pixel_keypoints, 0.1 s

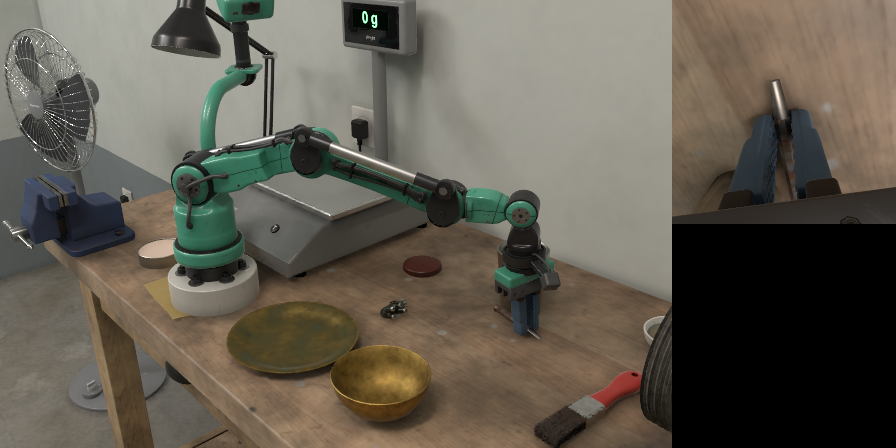R 271 141 1032, 13 90 42, -89 30 -36, 10. Camera 571, -5 -92 -40

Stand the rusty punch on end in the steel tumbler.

R675537486682642489670654487
